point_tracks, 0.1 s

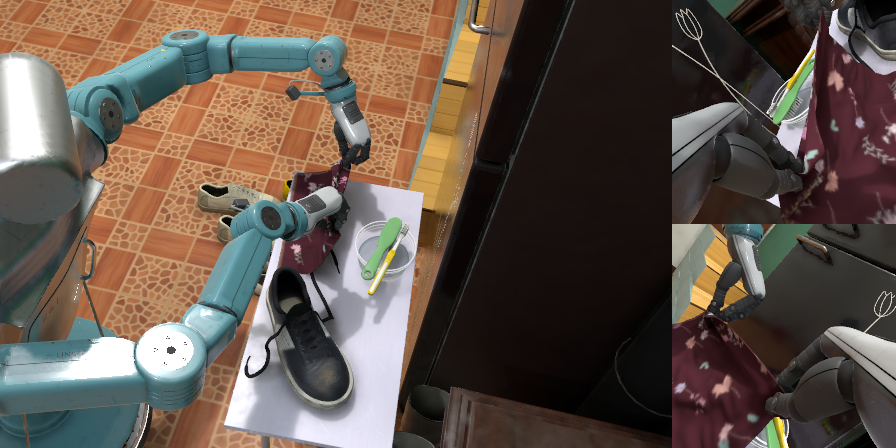R -5 -4 1329, 26 37 89, 74 -66 6, 0, tips 14 40 125, 22 48 125, 6 49 126. L 26 -132 1481, -7 61 79, -64 -64 43, 0, tips 13 -38 125, 22 -48 125, 4 -48 126. Camera 1807, 6 -61 -79
0: (313.6, 194.6, 1.222)
1: (328.2, 224.4, 1.328)
2: (336.2, 217.3, 1.329)
3: (0.014, 0.040, 0.125)
4: (0.022, 0.048, 0.125)
5: (0.006, 0.049, 0.126)
10: (353.1, 117.2, 1.386)
11: (344.6, 156.3, 1.485)
12: (350.9, 162.0, 1.477)
13: (0.013, -0.038, 0.125)
14: (0.022, -0.048, 0.125)
15: (0.004, -0.048, 0.126)

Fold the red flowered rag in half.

0: (314.7, 195.4, 1.222)
1: (329.2, 225.1, 1.329)
2: (337.2, 217.9, 1.330)
3: (0.018, 0.066, 0.114)
4: (0.019, 0.031, 0.117)
5: (0.005, 0.039, 0.121)
10: (353.5, 117.5, 1.387)
11: (345.2, 156.4, 1.486)
12: (351.6, 162.2, 1.478)
13: (0.017, -0.066, 0.113)
14: (0.018, -0.032, 0.117)
15: (0.005, -0.039, 0.120)
